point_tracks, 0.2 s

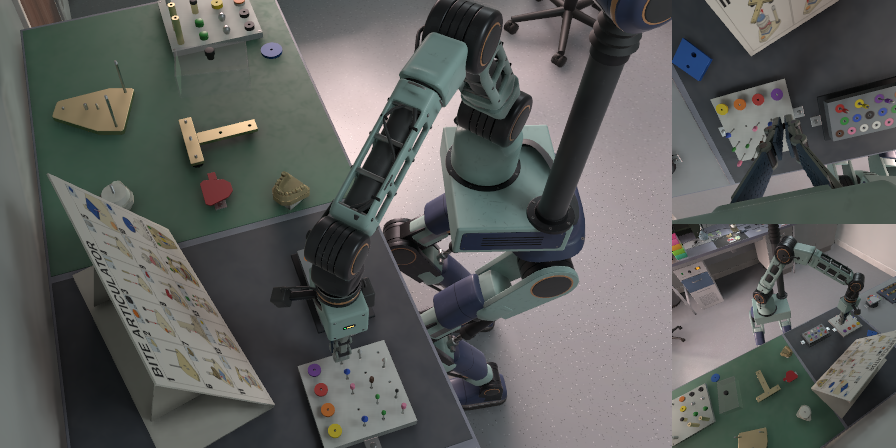R 5 198 1174, 1 59 80, -32 -76 57, 6. Base. Camera 1138, -1 -59 -80
0: (337.6, 309.2, 1.077)
1: (340.8, 353.7, 1.166)
2: (335.7, 339.9, 1.181)
base: (0.000, 0.000, 0.000)

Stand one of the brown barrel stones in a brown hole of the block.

0: (337.3, 295.4, 1.052)
1: (340.1, 340.5, 1.142)
2: (336.0, 329.5, 1.154)
